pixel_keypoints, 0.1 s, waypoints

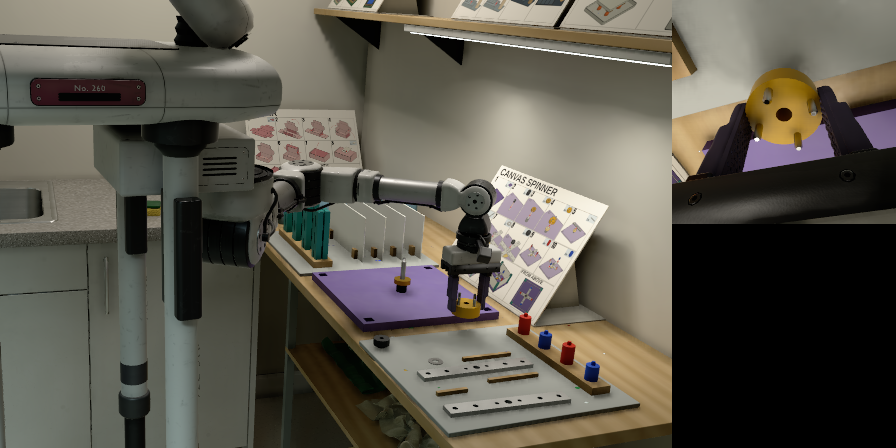R 266 163 1619, -6 96 27, -95 3 -32, 55. Base. Camera 644, 6 -96 -27

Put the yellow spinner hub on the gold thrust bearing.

R614502530623583526594584531 B500500500
